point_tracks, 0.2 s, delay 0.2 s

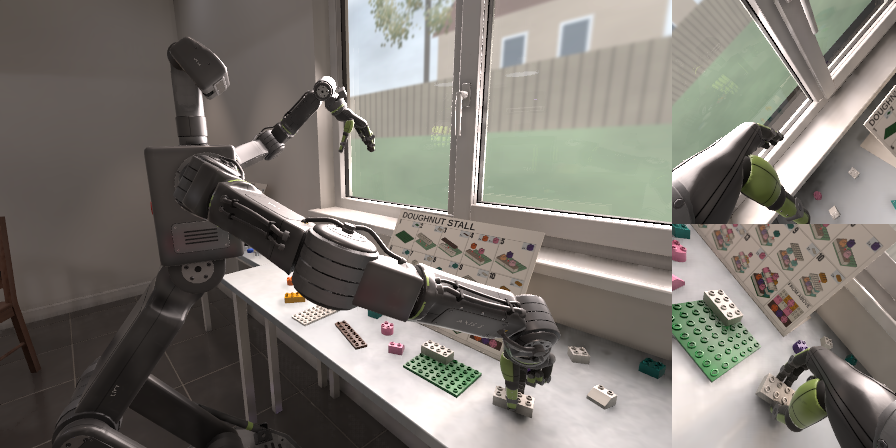R 321 309 628, 3 98 22, 54 -20 82, 26, tips 15 25 124, 23 66 125, 6 66 125, -10 40 64, -21 39 58. L 72 -260 1198, 3 97 22, -93 11 -35, 96, tips 15 12 123, 21 -106 124, 4 -106 125, -13 -107 122, -28 -104 102. Base. Camera 1234, -3 -97 -22
0: (517.8, 333.5, 0.603)
1: (510.8, 401.5, 0.609)
2: (513.9, 386.1, 0.647)
3: (0.015, 0.025, 0.124)
4: (0.023, 0.066, 0.125)
5: (0.006, 0.066, 0.125)
6: (-0.010, 0.040, 0.064)
7: (-0.021, 0.039, 0.058)
10: (355.4, 111.3, 1.171)
11: (340.4, 148.2, 1.178)
12: (371.0, 147.1, 1.218)
13: (0.015, 0.012, 0.123)
14: (0.021, -0.106, 0.124)
15: (0.004, -0.106, 0.125)
16: (-0.013, -0.107, 0.122)
17: (-0.028, -0.104, 0.102)
base: (0.000, 0.000, 0.000)

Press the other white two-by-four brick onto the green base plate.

0: (510.5, 310.9, 0.611)
1: (503.7, 375.7, 0.624)
2: (506.8, 366.8, 0.649)
3: (0.018, 0.056, 0.113)
4: (0.021, 0.052, 0.120)
5: (0.005, 0.050, 0.119)
6: (-0.010, 0.040, 0.060)
7: (-0.020, 0.040, 0.054)
